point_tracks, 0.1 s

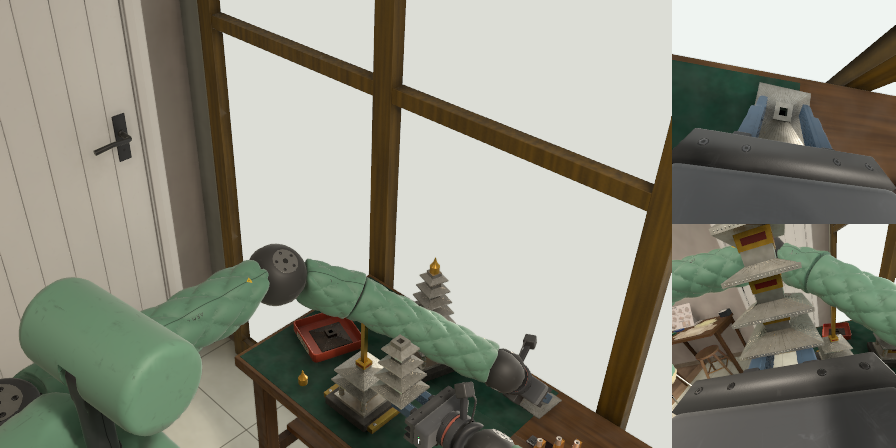R 103 288 1381, -69 -40 61, 73 -39 57, 25. L 444 370 1745, 52 36 77, 65 42 -63, 46. Camera 1314, -1 -83 -56
0: (446.6, 425.7, 1.308)
1: (384.9, 394.0, 1.368)
2: (402.6, 380.9, 1.394)
10: (516.9, 378.9, 1.652)
11: (547.8, 398.5, 1.724)
12: (523.6, 382.0, 1.766)

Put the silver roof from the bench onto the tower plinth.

0: (446.6, 425.6, 1.309)
1: (386.8, 392.5, 1.371)
2: (400.7, 382.3, 1.391)
10: (516.9, 379.2, 1.652)
11: (540.3, 393.7, 1.737)
12: (530.7, 387.2, 1.753)
